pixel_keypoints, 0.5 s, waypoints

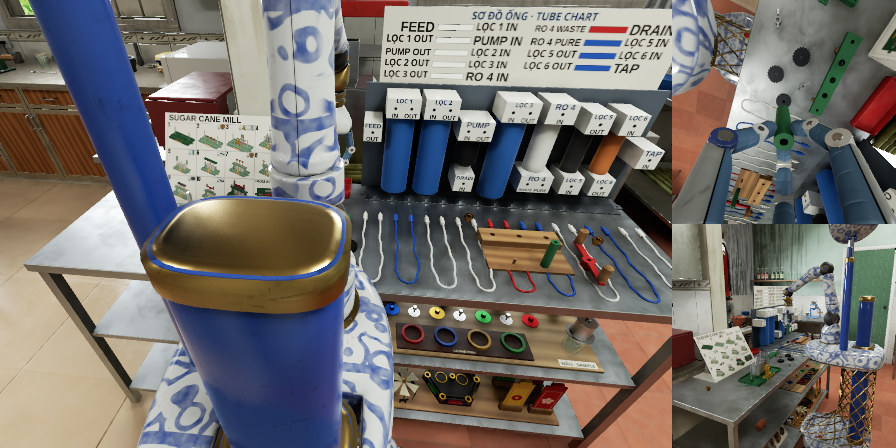R -9 -139 827, 1 80 60, 22 -58 78, 16, tips 0 -18 146, 15 8 147, -12 7 146. Base. Camera 649, 0 -80 -59

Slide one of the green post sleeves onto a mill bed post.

R406334527414409532414403517t500509496i486491492m512494494 B500500500
